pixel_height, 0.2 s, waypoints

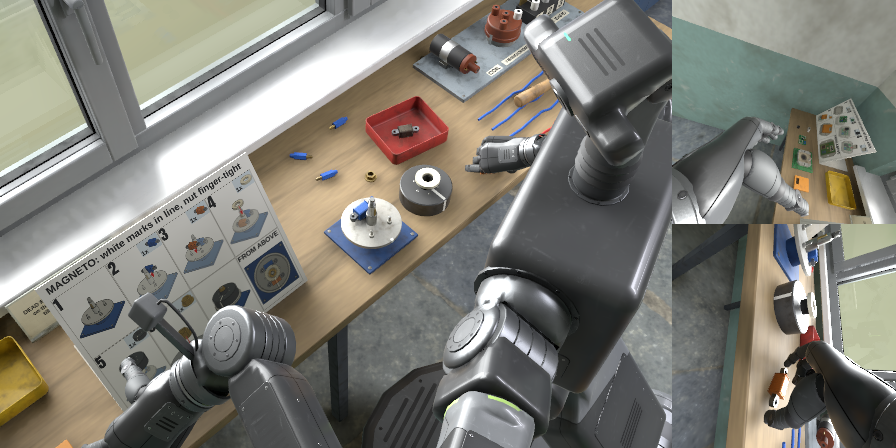R 315 1218 1016, -2 83 56, -100 0 -4, 49, tips 15 3 125, 15 90 125, 6 44 75, -10 40 66, -22 39 60. L -274 774 293, -66 65 38, 38 -14 91, 96, tips 15 12 123, 21 -106 124, 4 -106 125, -13 -107 122, -28 -104 102. Base. Camera 1237, -1 81 58, 100 2 0

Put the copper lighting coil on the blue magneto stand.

R488166017500500500499t500500500i500500500m500500500r500500500l500500500 L102413462500500500500 B500500500
